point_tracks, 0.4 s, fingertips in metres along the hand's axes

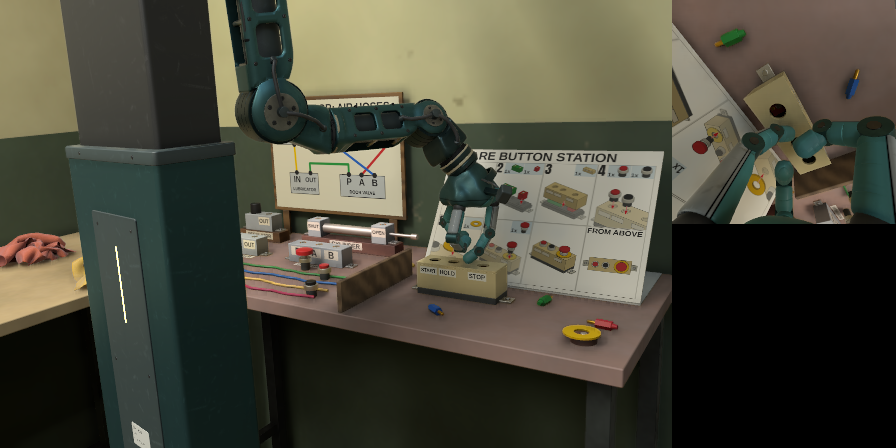R 231 56 1096, 8 97 21, -99 6 10, 14, tips 0 6 148, 17 10 112, -17 10 112. Base. Camera 366, -6 -98 -21
0: (468.0, 186.6, 1.071)
1: (480.5, 255.4, 1.095)
2: (460.1, 256.4, 1.098)
3 thumb: (0.000, 0.006, 0.148)
4 index: (0.017, 0.010, 0.112)
5 middle: (-0.017, 0.010, 0.112)
base: (0.000, 0.000, 0.000)

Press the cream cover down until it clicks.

0: (464.4, 180.2, 1.070)
1: (477.0, 249.4, 1.093)
2: (454.3, 250.2, 1.097)
3 thumb: (0.000, -0.012, 0.159)
5 middle: (-0.018, 0.010, 0.112)
